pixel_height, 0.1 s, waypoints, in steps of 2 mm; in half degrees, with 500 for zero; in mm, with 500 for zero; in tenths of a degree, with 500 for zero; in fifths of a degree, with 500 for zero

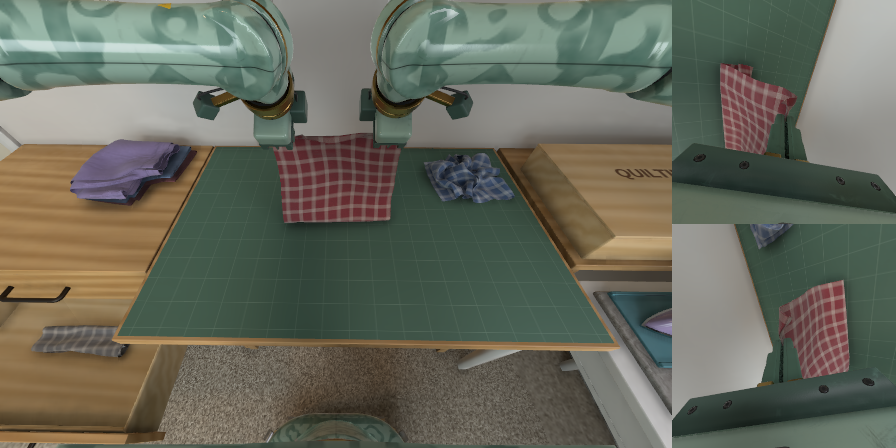R 80 255 415, 0 81 59, -1 59 -81, 2. L -88 257 414, 1 82 58, 1 -58 82, 2. Base. Head 0 52. Camera 1281, 0 78 62, 100 0 0

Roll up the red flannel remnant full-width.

R377122514509500500499 L290124512509500500499 B500500500 E500500
